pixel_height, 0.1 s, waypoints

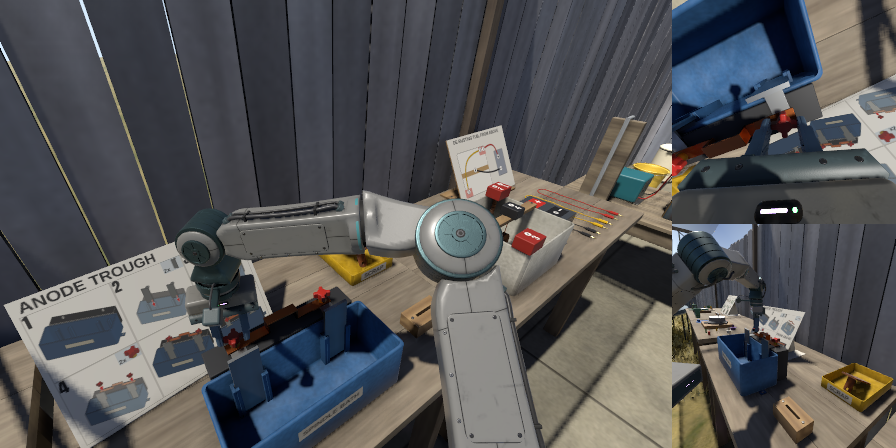R -194 494 390, 0 100 0, -95 0 -31, 37. Base. Camera 657, 0 53 85, 100 0 0

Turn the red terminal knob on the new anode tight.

R232334164500534500463 B500500500
